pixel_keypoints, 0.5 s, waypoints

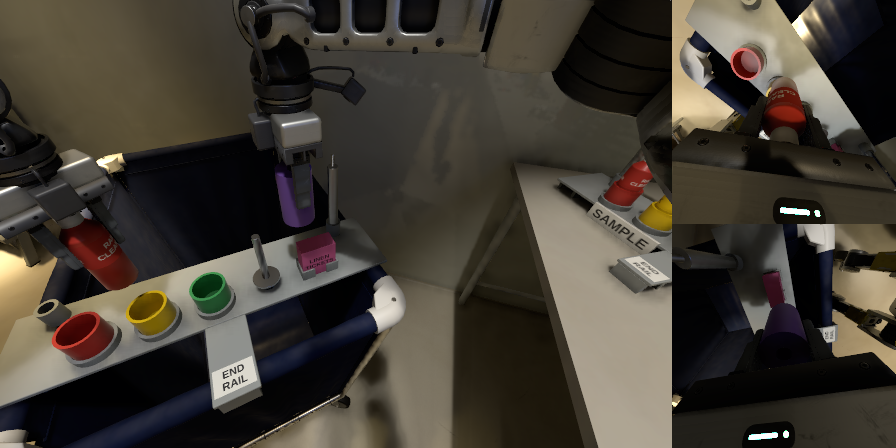R -60 -53 402, 0 74 67, 43 60 -67, 51. L -341 32 377, 0 74 67, 50 -58 64, 46. Base. Head 0 42. Camera 486, 0 -74 -67

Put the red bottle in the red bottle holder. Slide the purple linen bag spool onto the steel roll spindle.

R449323498452430495466465503 L195420501282512496235553504 B500500587 E502499
